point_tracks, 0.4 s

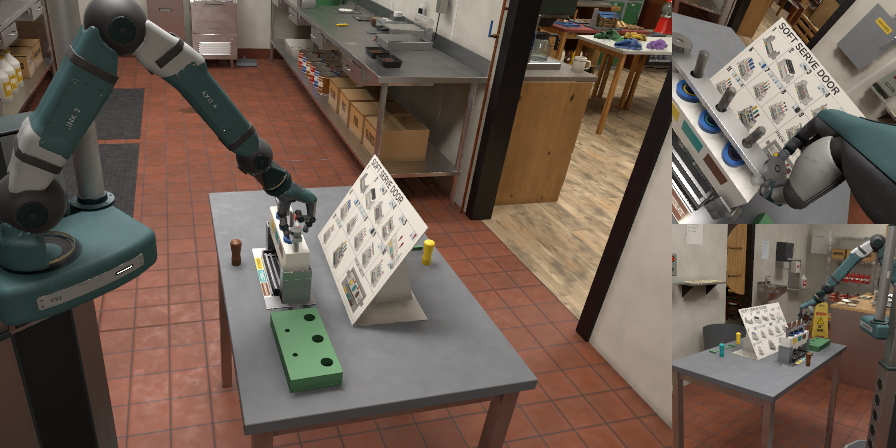R -90 12 1322, -7 87 49, 87 -19 46, 20, tips 16 21 124, 15 68 125, 6 44 70. Base. Camera 1714, 7 -87 -49
0: (298.5, 181.6, 1.264)
1: (288.7, 229.6, 1.313)
2: (304.2, 226.4, 1.332)
3: (0.016, 0.021, 0.124)
4: (0.015, 0.068, 0.125)
5: (0.006, 0.044, 0.070)
base: (0.000, 0.000, 0.000)

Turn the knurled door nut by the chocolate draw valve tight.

0: (298.6, 181.6, 1.264)
1: (291.1, 229.2, 1.316)
2: (302.1, 226.9, 1.329)
3: (-0.002, 0.029, 0.124)
4: (0.032, 0.060, 0.124)
5: (0.006, 0.044, 0.069)
